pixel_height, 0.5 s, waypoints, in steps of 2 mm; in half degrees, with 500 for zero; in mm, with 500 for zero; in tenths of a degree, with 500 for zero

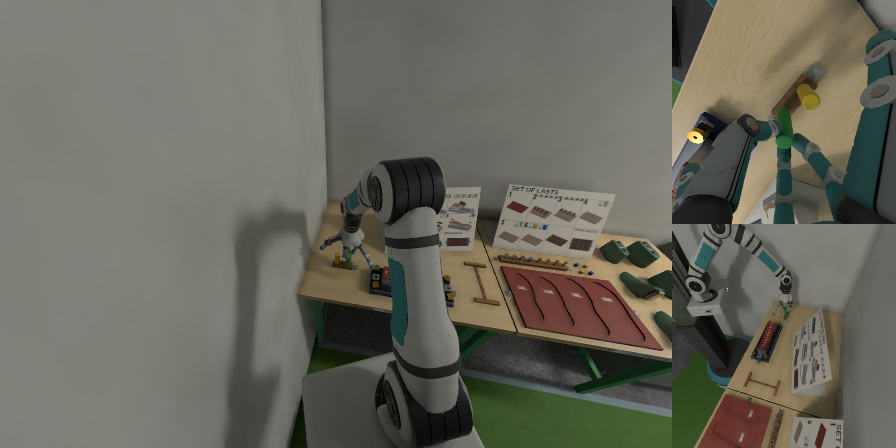R 57 738 595, 0 100 0, 43 0 90, 16, tips 0 -16 146, 112 -36 129, 9 14 147, -9 13 146, -112 -37 129. Base. Camera 1634, 0 69 72, 100 0 0

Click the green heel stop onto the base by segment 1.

R351247468500495500485t500520488i500500500m490482488r510486490l500500500 B500500500
